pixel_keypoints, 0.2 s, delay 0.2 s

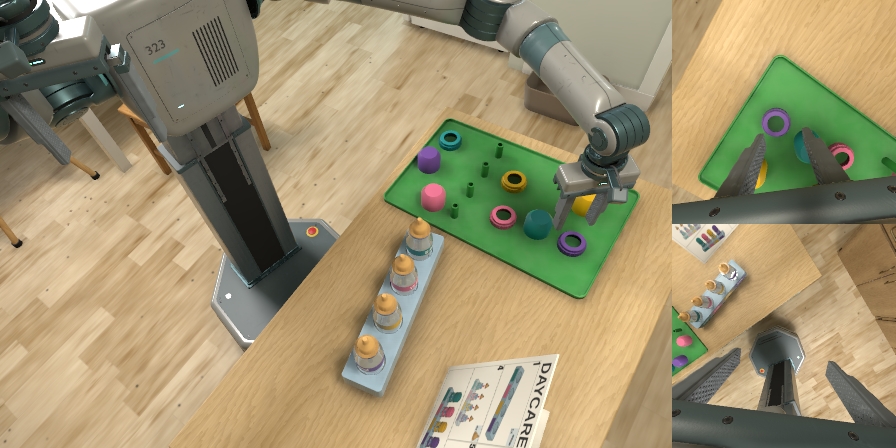R -310 -113 682, 15 55 82, -98 22 3, 128. L 488 -8 1015, 13 55 82, -99 15 5, 55. Base. Camera 998, -14 -55 -82

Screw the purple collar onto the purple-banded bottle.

R223272500 L757454519722510517759501517 B500500500
